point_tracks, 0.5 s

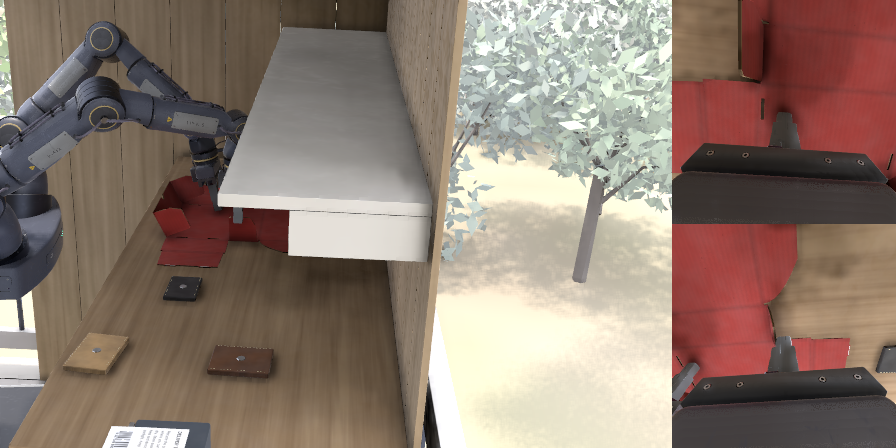R -232 -16 2019, -5 91 40, 0 40 -92, 0. L -311 -49 2240, 19 92 34, -1 35 -94, 0. Base. Camera 836, 5 -92 -38
0: (237.4, 168.8, 1.971)
1: (237.7, 214.8, 2.028)
2: (236.8, 218.1, 2.010)
10: (205.9, 161.3, 2.200)
11: (216.2, 205.8, 2.231)
12: (217.3, 203.3, 2.250)
base: (0.000, 0.000, 0.000)

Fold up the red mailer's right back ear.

0: (239.8, 169.3, 2.013)
1: (240.6, 211.0, 2.083)
2: (239.7, 215.1, 2.066)
10: (206.4, 167.1, 2.207)
11: (216.2, 211.4, 2.238)
12: (217.2, 208.9, 2.257)
